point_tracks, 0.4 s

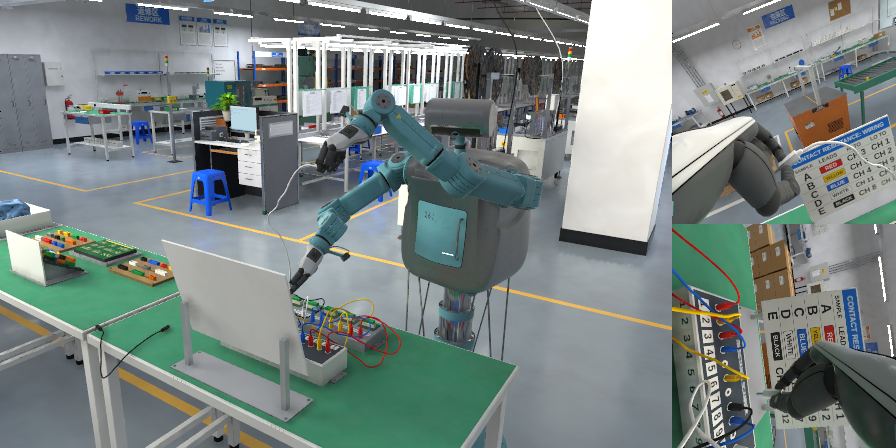R -127 192 1567, -57 77 27, -18 20 -96, 0, tips 14 37 124, 17 57 126, 6 45 63. L -29 -121 1312, -39 86 33, 48 -12 87, 1, tips 19 -35 106, 19 -56 107, 6 -45 62. Base. Camera 832, 1 -96 -28
0: (314.7, 257.3, 1.535)
1: (292.6, 287.1, 1.577)
2: (290.8, 289.3, 1.558)
3: (0.014, 0.037, 0.124)
4: (0.017, 0.057, 0.126)
5: (0.006, 0.045, 0.063)
10: (342.2, 128.7, 1.272)
11: (325.2, 173.5, 1.320)
12: (321.0, 173.8, 1.303)
13: (0.019, -0.035, 0.106)
14: (0.019, -0.056, 0.107)
15: (0.006, -0.045, 0.062)
base: (0.000, 0.000, 0.000)

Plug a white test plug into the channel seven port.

0: (303.6, 283.9, 1.543)
1: (281.7, 313.0, 1.584)
2: (279.8, 315.4, 1.564)
3: (0.019, 0.063, 0.113)
4: (0.021, 0.031, 0.113)
10: (335.9, 168.8, 1.274)
11: (320.8, 208.3, 1.342)
12: (316.7, 210.4, 1.325)
13: (0.020, -0.050, 0.099)
14: (0.023, -0.039, 0.094)
15: (0.006, -0.045, 0.063)
